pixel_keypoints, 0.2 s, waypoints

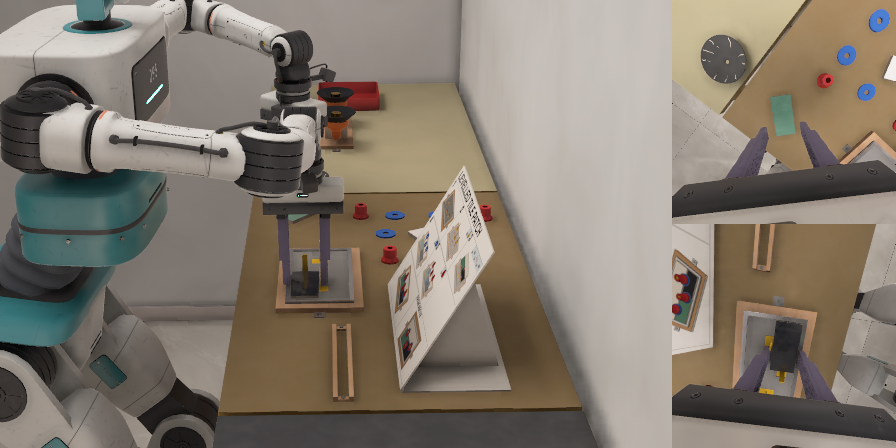R -51 85 1856, 2 92 39, -100 2 0, 51. L -78 -81 2139, 1 92 39, 76 25 -60, 59. Base. Camera 822, -1 -92 -39

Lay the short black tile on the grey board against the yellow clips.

R467475500493573500445575500 L457347500 B500500500
